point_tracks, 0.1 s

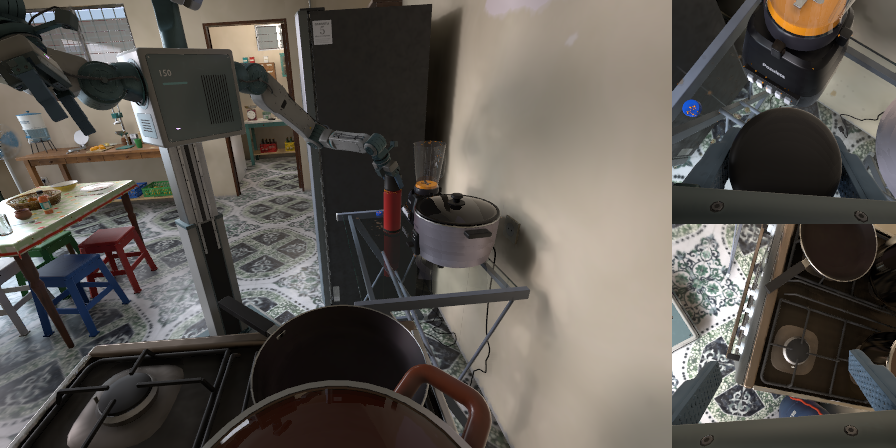R -463 -181 554, 46 85 24, 34 8 -94, 110. L 253 -177 1366, 47 65 60, 53 33 -78, 73. Camera 1422, -6 -91 -42
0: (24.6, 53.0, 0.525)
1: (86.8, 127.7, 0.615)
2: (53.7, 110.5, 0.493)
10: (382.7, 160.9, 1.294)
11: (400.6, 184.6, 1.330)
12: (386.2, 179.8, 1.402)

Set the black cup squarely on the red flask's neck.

0: (24.7, 53.1, 0.525)
1: (87.0, 127.7, 0.615)
2: (53.8, 110.5, 0.493)
10: (382.4, 161.1, 1.294)
11: (403.7, 185.7, 1.315)
12: (383.4, 179.0, 1.416)
